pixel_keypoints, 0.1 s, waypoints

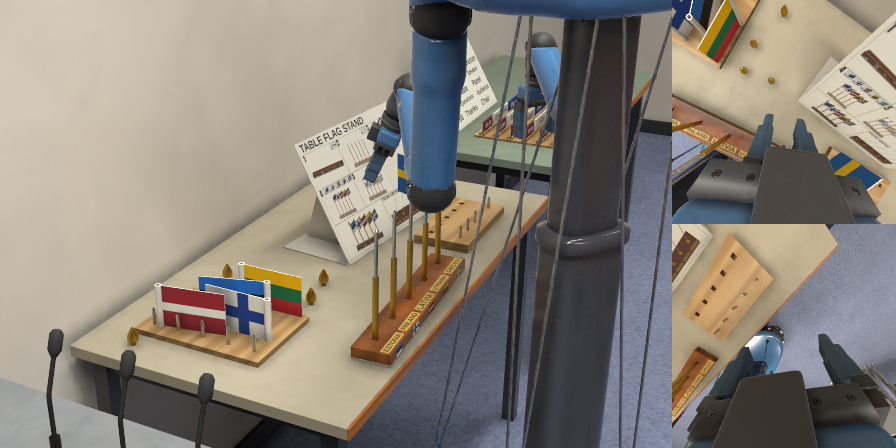R 522 -246 2624, 1 91 40, 89 -19 41, 94. L 83 -118 2331, -38 82 42, 12 -41 90, 31. Base. Camera 1865, -1 -92 -40

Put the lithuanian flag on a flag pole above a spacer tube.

R699293500 L534370507510432499516444500 B500500500
